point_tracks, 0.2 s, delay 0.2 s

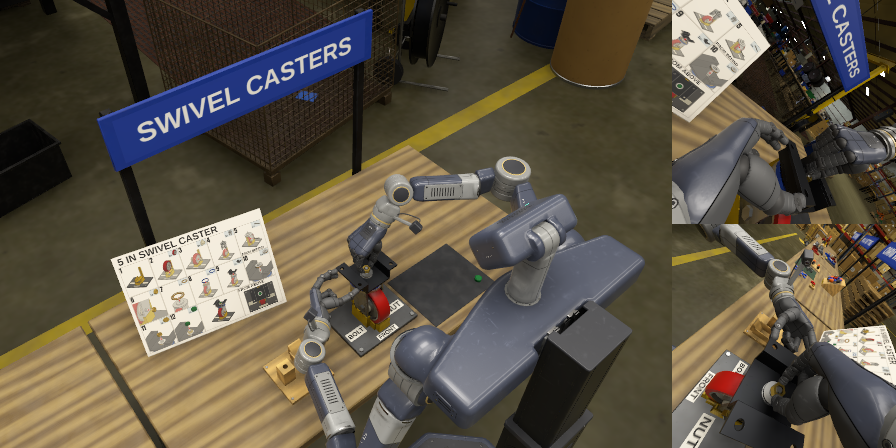R 82 116 1647, 1 69 72, -79 45 -42, 5, tips 15 33 124, 15 61 125, 7 45 63, -10 43 56, -22 42 51. L 21 157 1612, 76 -47 44, 64 47 -60, 70, tips 15 -4 124, 24 -89 126, 7 -89 125, -10 -40 66, -21 -39 59. Base. Camera 1472, -1 -70 -72
0: (366.3, 235.6, 1.560)
1: (368.7, 263.4, 1.652)
2: (361.5, 267.9, 1.642)
3: (0.015, 0.033, 0.124)
4: (0.015, 0.061, 0.125)
5: (0.007, 0.045, 0.063)
6: (-0.010, 0.043, 0.056)
7: (-0.022, 0.042, 0.051)
10: (307.3, 306.3, 1.559)
11: (353.9, 291.6, 1.585)
12: (331.9, 273.4, 1.640)
13: (0.015, -0.004, 0.124)
14: (0.024, -0.089, 0.126)
15: (0.007, -0.089, 0.125)
16: (-0.010, -0.040, 0.066)
17: (-0.021, -0.039, 0.059)
base: (0.000, 0.000, 0.000)

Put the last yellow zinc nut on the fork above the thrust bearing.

0: (366.8, 235.8, 1.562)
1: (369.0, 265.8, 1.649)
2: (361.6, 266.1, 1.648)
3: (0.016, 0.046, 0.120)
4: (0.017, 0.049, 0.121)
6: (-0.011, 0.043, 0.056)
10: (307.3, 306.2, 1.560)
11: (353.9, 291.4, 1.585)
12: (332.0, 273.4, 1.640)
13: (0.015, -0.005, 0.124)
16: (-0.010, -0.041, 0.066)
